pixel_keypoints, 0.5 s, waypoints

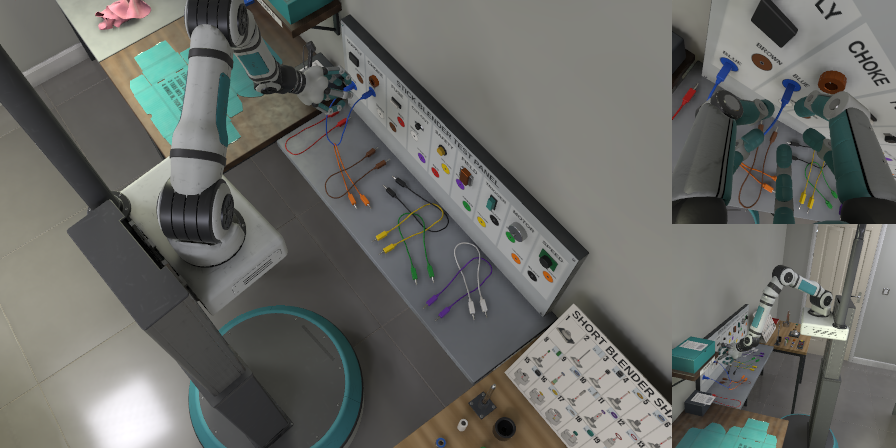R 14 -361 1796, 73 1 68, 34 86 -38, 44, tips 0 -30 146, 29 -10 147, 18 24 147, -18 25 146, -29 -10 146. Base. Camera 1692, -7 -45 -89

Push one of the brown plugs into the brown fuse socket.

R486328498507312502519345506t500500500i499500500m500501500r500500500l500500500 B500500500
